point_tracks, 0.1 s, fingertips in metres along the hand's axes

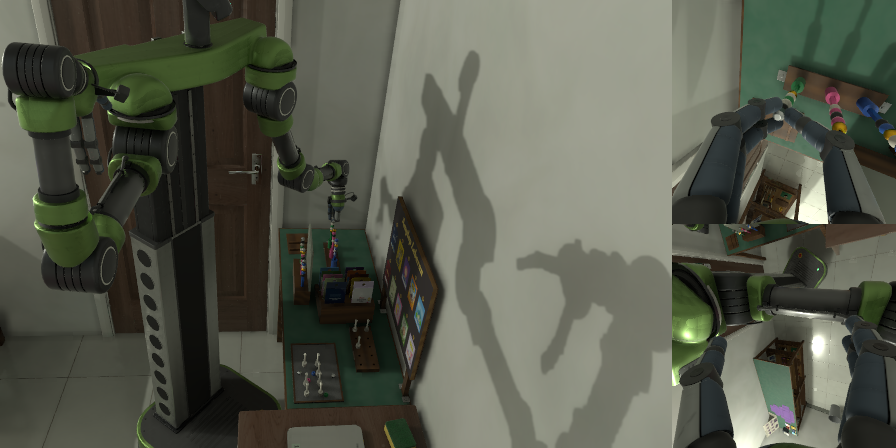R -434 -165 989, -7 50 86, 4 86 -50, 126, tips 0 -75 146, 12 74 147, -12 74 147. L -11 -24 2299, -15 65 74, 22 76 -61, 0, tips 0 8 145, 12 -10 147, -12 -7 146. Base. Camera 2165, 9 -82 -56
0: (75.5, 85.7, 0.886)
1: (105.1, 102.9, 1.026)
2: (90.4, 165.4, 0.953)
3 thumb: (0.000, -0.075, 0.146)
4 index: (0.012, 0.074, 0.147)
5 middle: (-0.012, 0.074, 0.147)
10: (336.9, 198.1, 2.209)
11: (333.0, 219.1, 2.293)
12: (331.9, 215.6, 2.305)
13 thumb: (0.000, 0.008, 0.145)
14 index: (0.012, -0.010, 0.147)
15 middle: (-0.012, -0.007, 0.146)
base: (0.000, 0.000, 0.000)

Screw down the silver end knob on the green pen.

0: (75.3, 85.7, 0.886)
1: (105.1, 102.8, 1.026)
2: (90.4, 165.3, 0.953)
10: (331.8, 197.4, 2.210)
11: (331.0, 219.0, 2.292)
12: (332.9, 215.8, 2.305)
13 thumb: (0.000, -0.001, 0.142)
14 index: (0.012, -0.003, 0.144)
15 middle: (-0.012, -0.001, 0.143)
